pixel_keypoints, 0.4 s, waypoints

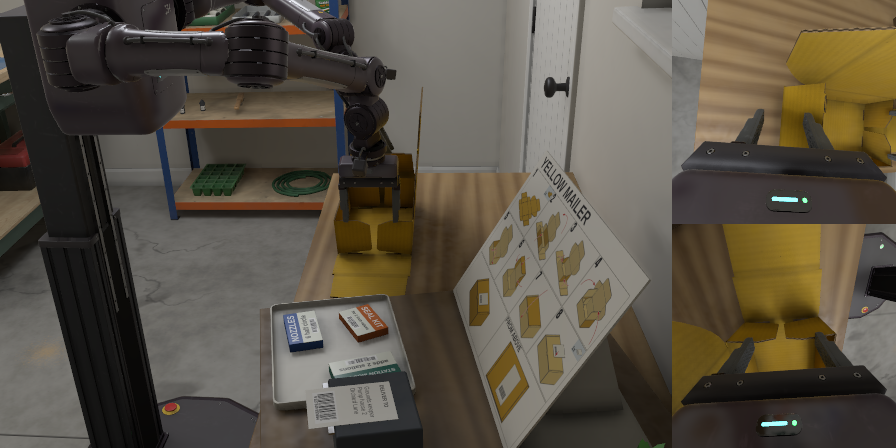R 69 -18 1473, 6 87 49, -99 -1 13, 88. L 117 -171 1693, 49 85 18, -13 27 -95, 56. Base. Camera 728, -5 -90 -44

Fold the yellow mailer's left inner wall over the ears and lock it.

R531410502561493502505492502 L524343467550421476552400478 B500500500
